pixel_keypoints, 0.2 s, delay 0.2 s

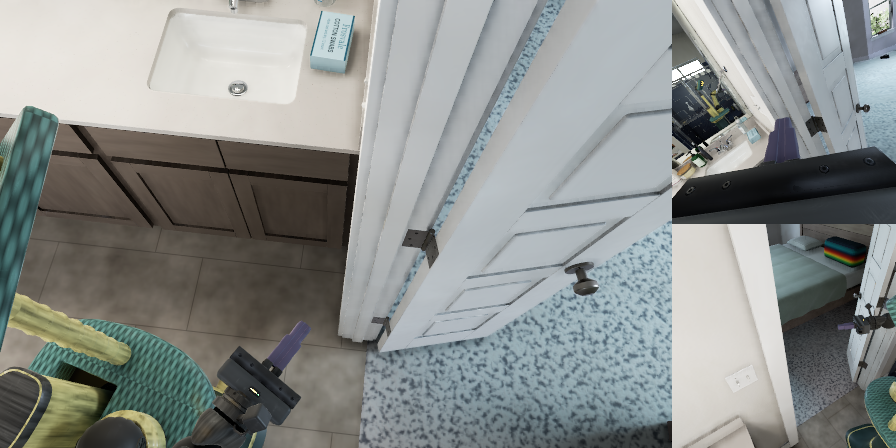R -52 157 742, 59 -70 40, 77 63 -2, 0. Camera 2257, 2 -39 -92

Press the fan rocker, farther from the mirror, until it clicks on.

R427665597472574594481586593
